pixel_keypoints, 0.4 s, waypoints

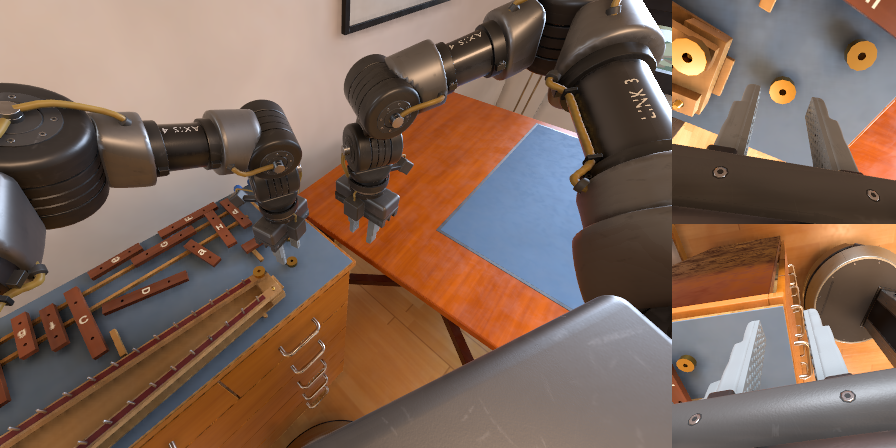R 55 14 602, 0 65 76, 74 51 -44, 33. L -103 57 630, 0 65 76, 51 -65 56, 39. Base. Camera 1522, 0 -65 -76

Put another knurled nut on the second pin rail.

R529444499 L443483503458527501443552507 B500500500
